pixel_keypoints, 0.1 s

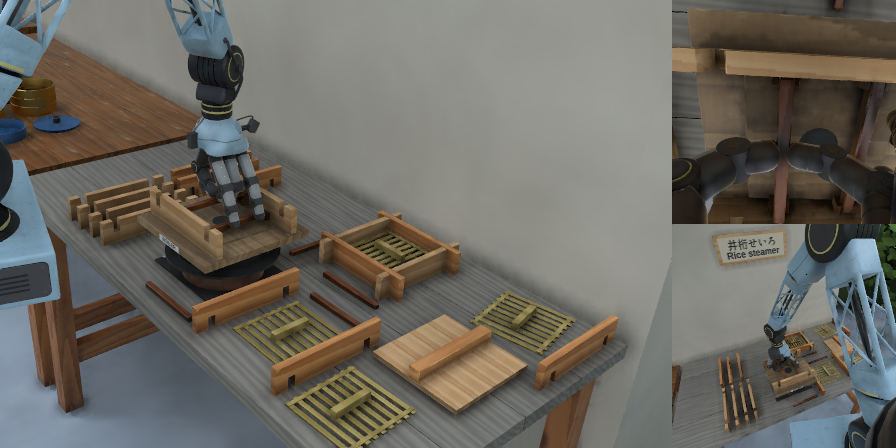R -242 -54 1571, -6 90 44, 67 36 -65, 5, tips 0 -15 158, 30 99 175, 0 12 160, -30 99 175. Base. Camera 847, 6 -88 -46

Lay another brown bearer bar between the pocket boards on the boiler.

R381383503380463501384467504t500503498i500500500m500495497r500500500 B500500500
